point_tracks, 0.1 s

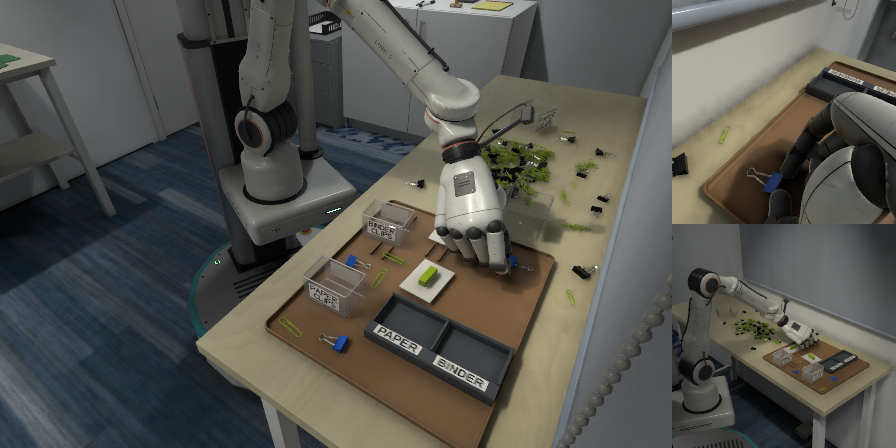R 298 67 711, 47 78 42, -33 59 -73, 6, tips 24 46 155, 25 85 157, 9 62 93, -14 58 83, -31 58 75. Camera 507, -3 -78 -62
0: (482.5, 207.1, 0.661)
1: (504.4, 256.5, 0.720)
2: (504.0, 266.1, 0.702)
3: (0.024, 0.046, 0.155)
4: (0.025, 0.085, 0.157)
5: (0.009, 0.062, 0.093)
6: (-0.014, 0.058, 0.083)
7: (-0.031, 0.058, 0.075)

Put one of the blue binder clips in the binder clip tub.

0: (481.3, 198.3, 0.653)
1: (503.6, 250.2, 0.710)
2: (503.2, 257.6, 0.695)
3: (0.025, 0.053, 0.153)
4: (0.026, 0.080, 0.154)
5: (0.009, 0.063, 0.090)
6: (-0.014, 0.059, 0.081)
7: (-0.030, 0.059, 0.073)
